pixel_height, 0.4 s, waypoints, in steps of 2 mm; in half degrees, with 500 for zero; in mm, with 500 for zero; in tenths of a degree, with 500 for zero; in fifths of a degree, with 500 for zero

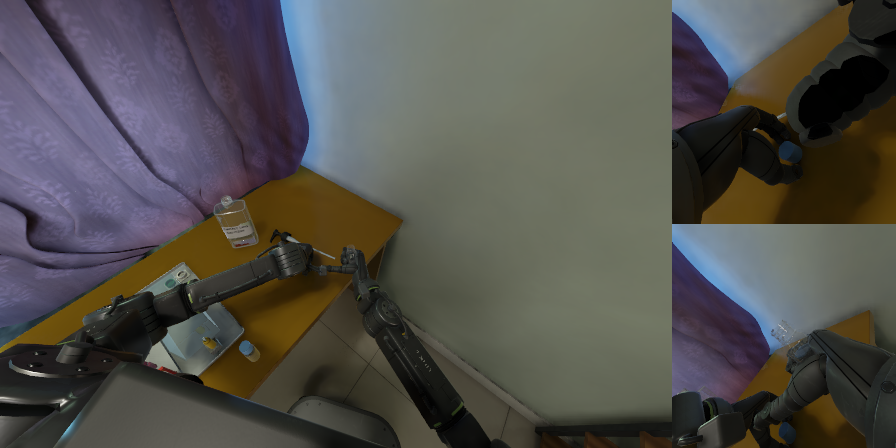R -6 529 362, -87 8 49, 48 -6 87, 29, tips 13 -12 103, 17 31 56, 5 30 55, -9 27 50, -20 33 46. L -88 631 385, 0 100 0, -8 0 -100, 38, tips 13 -14 104, 20 -64 106, 5 -65 105, -8 -34 56, -17 -33 50. Base. Head 14 49. Camera 1398, 0 75 66, 100 0 0

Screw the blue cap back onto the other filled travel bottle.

R333252435500500500505t500500500i500504495m500506496r499504493l504500500 L307264384500500500501t500500500i500500500m500500500r500500500l499500499 B500500500 E499500
